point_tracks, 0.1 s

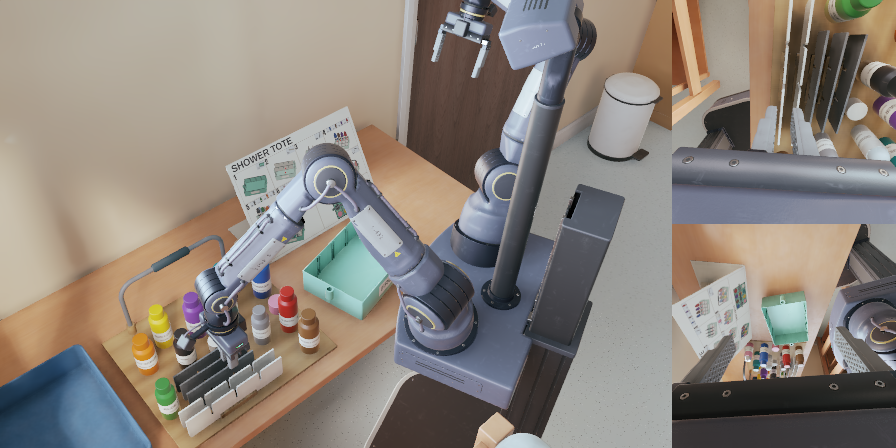R 306 -407 1763, -24 87 43, 77 44 -46, 110. L -226 286 1461, 1 71 70, -65 -53 54, 16. Base. Camera 1412, 0 -72 -70
0: (469.8, 17.1, 1.711)
1: (433.4, 55.5, 1.793)
2: (476.6, 72.5, 1.733)
10: (221.7, 323.1, 1.377)
11: (223.7, 352.3, 1.471)
12: (233.3, 363.0, 1.451)
base: (0.000, 0.000, 0.000)

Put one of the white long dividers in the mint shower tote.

10: (223.1, 331.2, 1.395)
11: (225.0, 359.5, 1.489)
12: (234.5, 370.2, 1.470)
